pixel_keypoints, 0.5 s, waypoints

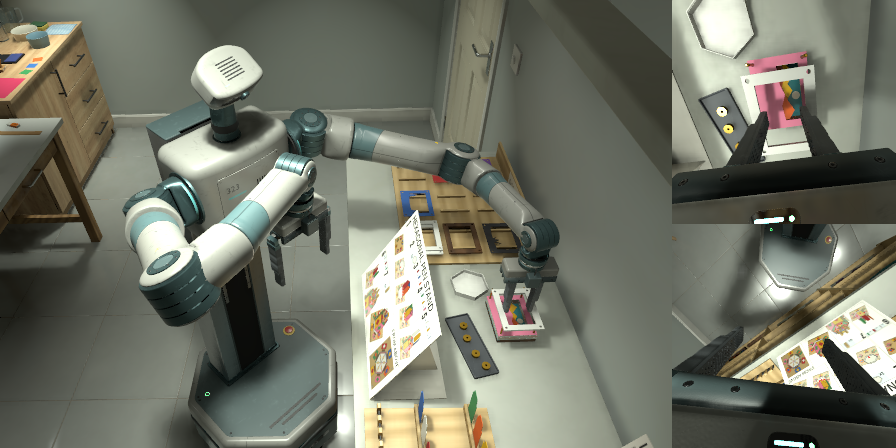R -76 91 1238, 2 75 67, 70 -48 52, 128. L 486 220 1436, 3 75 66, 100 -3 0, 51. Base. Camera 1227, -3 -75 -67

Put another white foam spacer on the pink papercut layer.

R463500500442583500489533500 L688571505694616504664618504 B500500500
